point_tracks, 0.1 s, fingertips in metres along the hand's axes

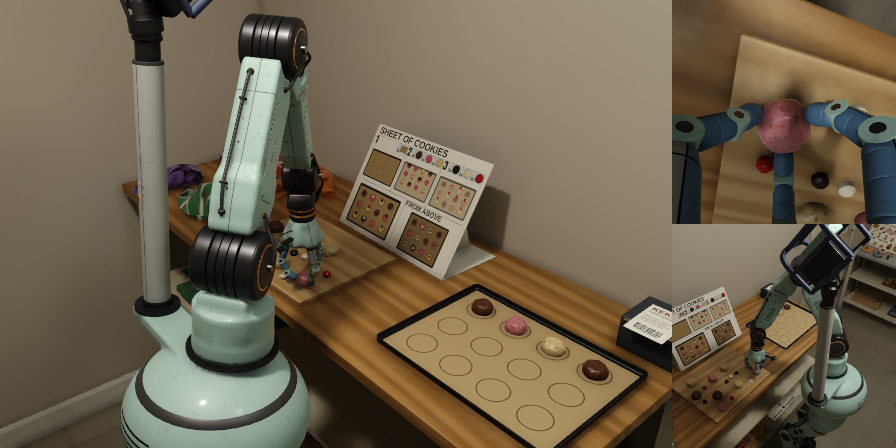R -72 120 1467, 2 90 44, -45 -38 81, 40, tips 0 -27 146, 24 14 146, -25 14 146. Base. Camera 797, -2 -90 -44
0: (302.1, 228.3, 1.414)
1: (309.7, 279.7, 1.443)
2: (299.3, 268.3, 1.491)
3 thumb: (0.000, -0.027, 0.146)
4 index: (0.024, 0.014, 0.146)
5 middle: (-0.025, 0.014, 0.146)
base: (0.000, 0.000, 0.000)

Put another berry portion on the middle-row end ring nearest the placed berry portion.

0: (312.1, 219.9, 1.390)
1: (318.1, 270.8, 1.425)
2: (310.1, 262.5, 1.461)
3 thumb: (0.000, -0.019, 0.143)
4 index: (0.012, 0.007, 0.142)
5 middle: (-0.015, 0.009, 0.142)
